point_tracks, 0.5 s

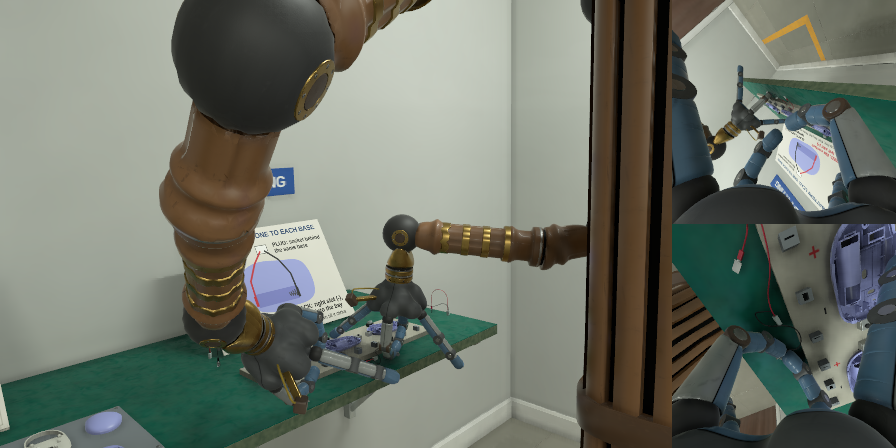R 128 294 1184, -4 97 24, 41 -20 89, 0, tips 0 -10 163, 146 0 158, 0 10 164, -146 0 158. L -30 240 907, 45 43 78, -25 90 -35, 12, tips 0 16 163, 146 0 157, 0 -16 163, -146 0 158. Base. Camera 1302, -4 -99 -13
0: (395.6, 303.9, 1.155)
1: (390.5, 355.6, 1.175)
2: (393.3, 351.8, 1.193)
3: (0.000, -0.010, 0.163)
4: (0.146, 0.000, 0.158)
5: (0.000, 0.010, 0.164)
6: (-0.146, 0.000, 0.158)
10: (280.1, 345.1, 0.813)
11: (314.9, 371.7, 0.902)
12: (319.8, 353.0, 0.913)
13: (0.000, 0.016, 0.163)
14: (0.146, 0.000, 0.157)
15: (0.000, -0.016, 0.163)
16: (-0.146, 0.000, 0.158)
base: (0.000, 0.000, 0.000)

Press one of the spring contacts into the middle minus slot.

0: (395.7, 304.4, 1.155)
1: (390.5, 356.0, 1.175)
2: (393.3, 352.2, 1.193)
3: (0.000, -0.006, 0.161)
4: (0.139, 0.000, 0.164)
5: (0.000, 0.005, 0.160)
6: (-0.139, 0.000, 0.164)
10: (280.1, 345.2, 0.813)
11: (314.9, 371.7, 0.901)
12: (319.7, 353.0, 0.913)
